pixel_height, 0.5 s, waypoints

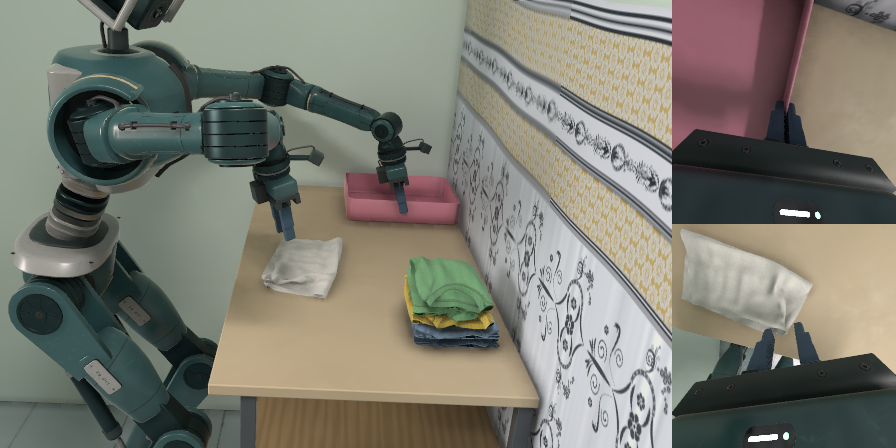R -66 517 1271, 20 97 15, 45 4 -89, 29. L 203 602 1667, 28 96 1, 3 0 -100, 3. Base. Camera 646, 2 37 93, 100 -6 0

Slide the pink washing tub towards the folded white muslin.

R284229129 L411237046500500500502 B500500500
